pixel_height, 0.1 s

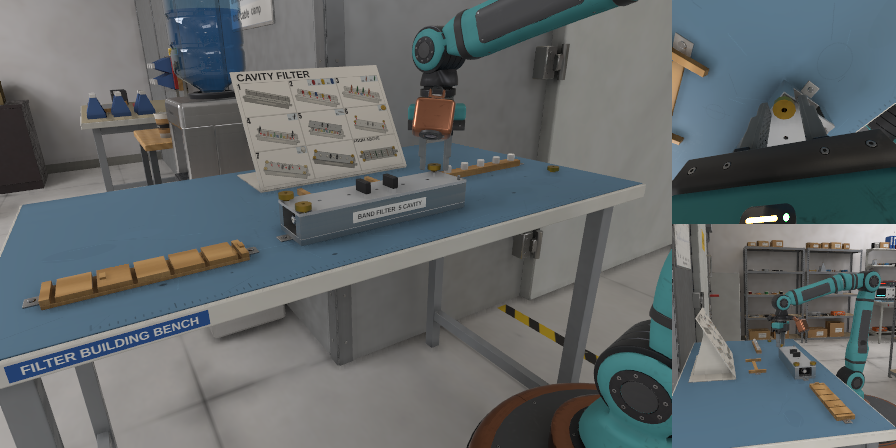R 199 220 912, 0 100 0, 97 0 -23, 36. Camera 295, -1 36 93, 100 4 0

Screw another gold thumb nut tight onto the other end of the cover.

R433163075500459500500
